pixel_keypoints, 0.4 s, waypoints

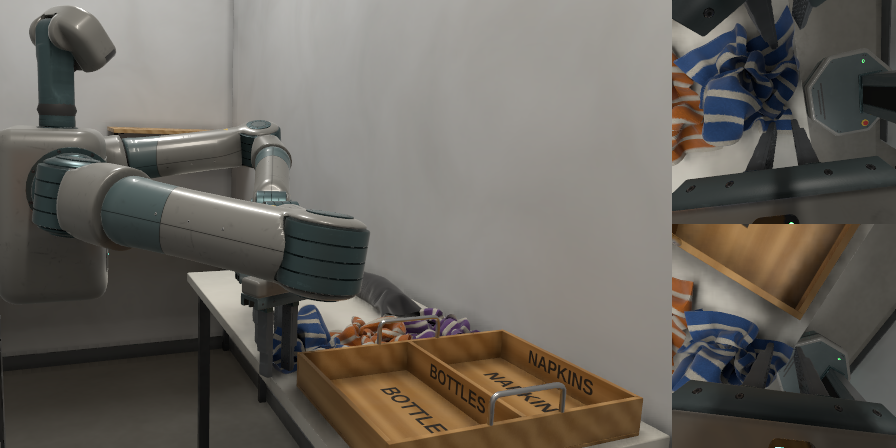R -105 251 1139, -4 99 16, -70 8 -71, 38. L -136 226 1288, -4 99 16, -94 2 -35, 27. Base. Camera 445, 4 -99 -16

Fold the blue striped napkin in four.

R442614501 L433582501420670501443667501 B500500500
